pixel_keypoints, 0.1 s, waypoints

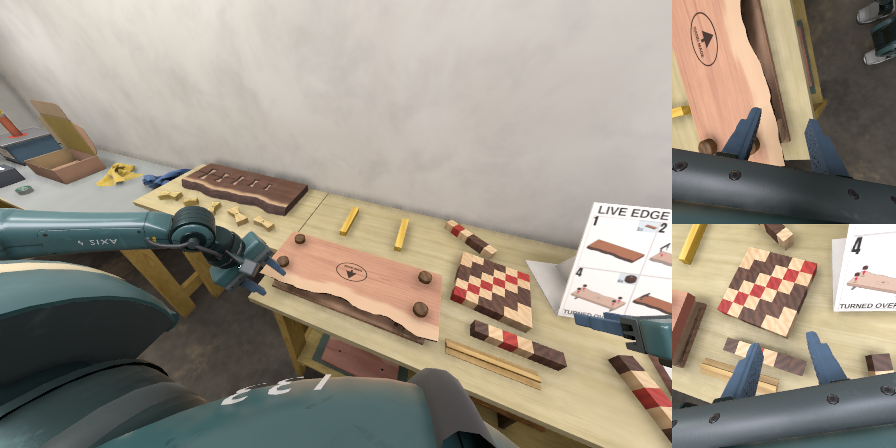R 489 178 416, -5 18 98, 100 -1 5, 50. L -151 130 519, 41 59 70, -70 70 -18, 50. Base. Camera 577, 0 -75 -66

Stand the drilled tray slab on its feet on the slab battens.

R864676497744643499779640499 L397544500423599500445566500 B500500500
